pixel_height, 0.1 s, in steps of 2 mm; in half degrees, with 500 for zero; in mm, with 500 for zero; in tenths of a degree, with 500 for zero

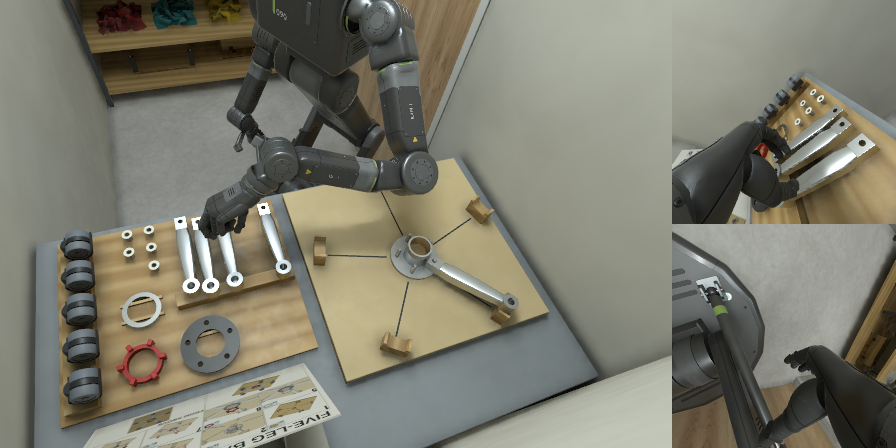R -121 1288 1193, 83 54 14, -54 72 43, 96, tips 15 -12 123, 21 106 124, 4 106 125, -12 107 122, -28 104 102. L -158 826 500, -7 97 -23, 94 13 30, 37, tips 15 -21 124, 23 -73 126, 6 -73 126, -10 -40 66, -21 -38 59. Base. Camera 1776, 9 84 54, 99 -11 0

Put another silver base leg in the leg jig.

R270144244t500500500i500500500m500500500r500500500l500500500 L225231468501500500499t500500500i500500500m500500500r500500500l500500500 B500500500
